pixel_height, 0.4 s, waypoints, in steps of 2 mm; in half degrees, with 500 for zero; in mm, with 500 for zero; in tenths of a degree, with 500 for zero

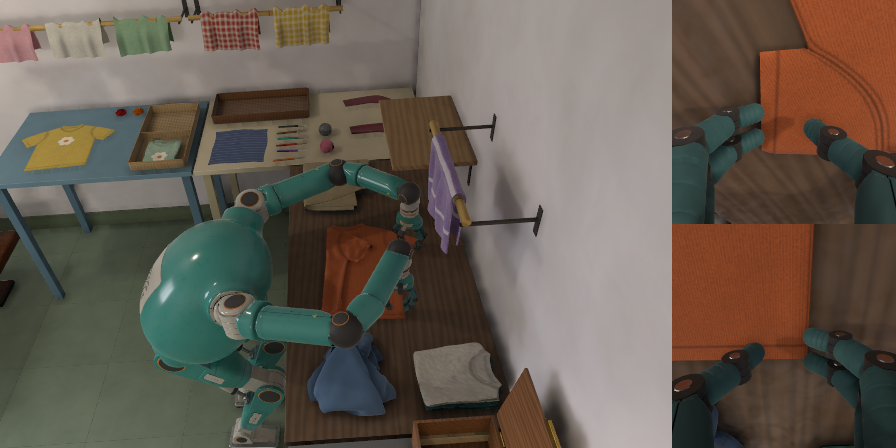R 128 1353 1117, 1 100 0, 100 -1 5, 31, tips 0 -25 146, 12 24 146, -12 24 146. L 191 1352 1399, 5 99 9, -87 0 49, 32, tips 0 25 146, 12 -24 147, -12 -24 147. Base. Camera 2170, -3 67 74, 100 5 0

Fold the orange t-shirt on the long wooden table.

R396308399500500499501t500500500i500500500m500500500 L408243401493502501499t500500500i500500500m500500500
